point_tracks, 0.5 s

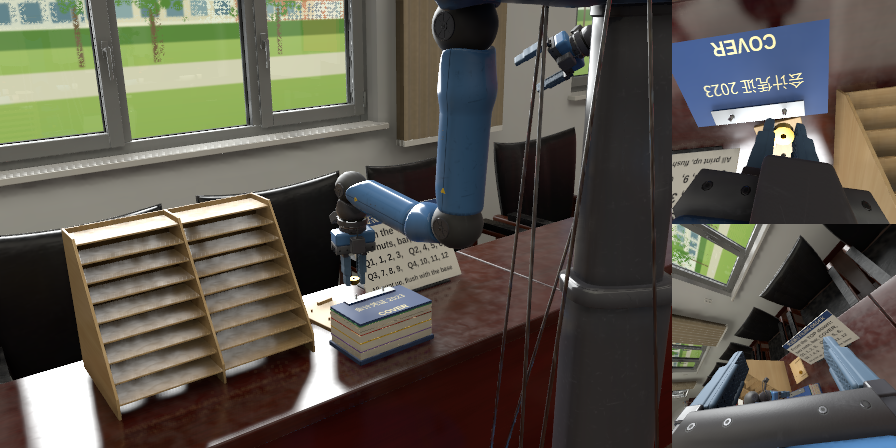R 498 -385 1694, -72 38 58, 68 55 48, 94. L 43 130 1573, 3 95 30, -96 11 -25, 25. Base. Camera 1509, -3 -95 -30
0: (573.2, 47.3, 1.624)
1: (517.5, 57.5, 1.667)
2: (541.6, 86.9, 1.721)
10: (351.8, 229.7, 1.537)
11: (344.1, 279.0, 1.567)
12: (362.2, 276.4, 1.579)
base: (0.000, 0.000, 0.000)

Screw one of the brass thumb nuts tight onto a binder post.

0: (573.2, 47.3, 1.624)
1: (517.4, 57.6, 1.667)
2: (541.6, 86.9, 1.722)
10: (353.8, 230.2, 1.527)
11: (347.4, 280.0, 1.556)
12: (362.8, 277.3, 1.569)
